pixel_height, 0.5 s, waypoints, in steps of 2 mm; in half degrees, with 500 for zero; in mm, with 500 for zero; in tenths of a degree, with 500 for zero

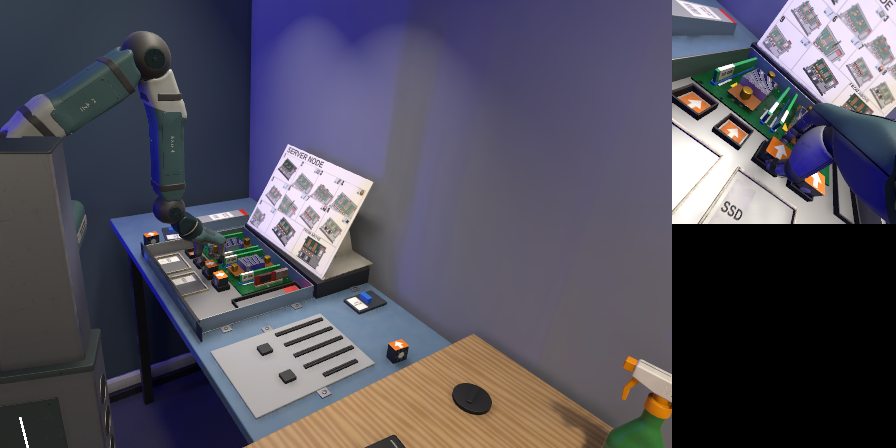R -297 660 1141, -3 100 6, 80 -1 59, 12, tips 16 27 124, 16 64 125, 7 45 63. Base. Camera 1548, 4 40 92, 100 -9 0

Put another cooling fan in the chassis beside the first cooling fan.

R210264444500500500509t500493500i500508500m500499503 B500500500
